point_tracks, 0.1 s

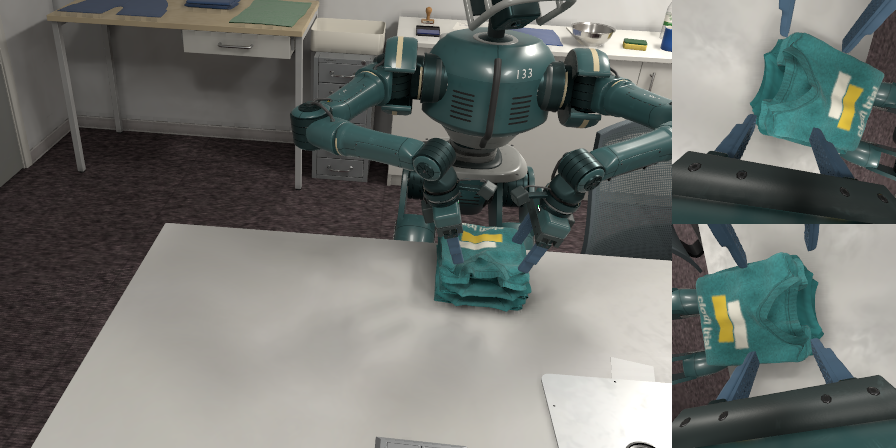R 236 40 1342, 29 74 60, -5 64 -76, 70. L 363 54 1323, -32 71 63, 6 -64 76, 72. Base. Camera 1559, 3 -86 -51
0: (442.9, 196.5, 1.269)
1: (452.8, 228.2, 1.376)
2: (456.7, 258.6, 1.307)
10: (553.7, 206.1, 1.248)
11: (518.0, 235.2, 1.359)
12: (525.0, 267.2, 1.288)
base: (0.000, 0.000, 0.000)

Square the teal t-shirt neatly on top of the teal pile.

0: (443.9, 200.0, 1.261)
1: (452.8, 230.4, 1.370)
2: (456.7, 262.7, 1.300)
10: (553.5, 207.8, 1.249)
11: (518.1, 236.2, 1.360)
12: (525.0, 268.6, 1.291)
